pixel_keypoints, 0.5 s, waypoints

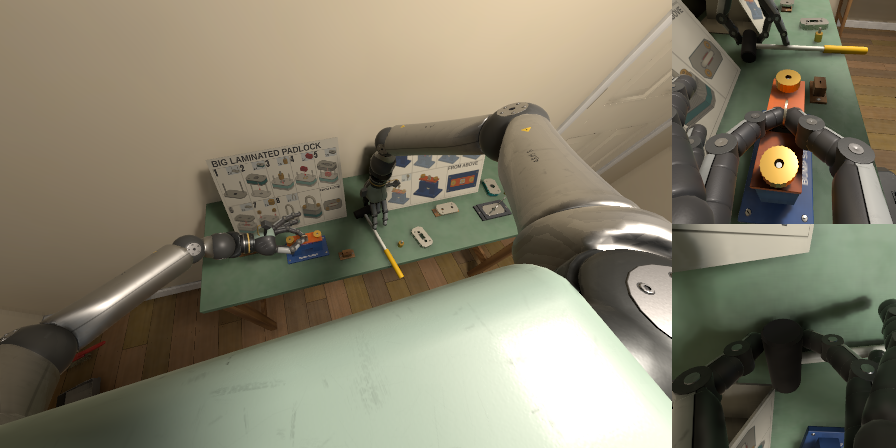R 131 -61 879, -5 54 84, 41 78 -48, 28, tips 0 -25 145, 23 81 144, 0 21 147, -23 82 143. L -116 44 731, 89 -8 45, 30 84 -46, 0, tips 0 9 144, 23 -77 145, 0 -5 146, -23 -77 146. Base. Head -16 58. Camera 1601, 0 -52 -85

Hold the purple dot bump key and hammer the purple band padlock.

R538446504530472501534481508t500501500i500500500m500498500r500499501 L426525501465523500463515500t500492496i500499499m500516491r500500499 B500500500 E501500
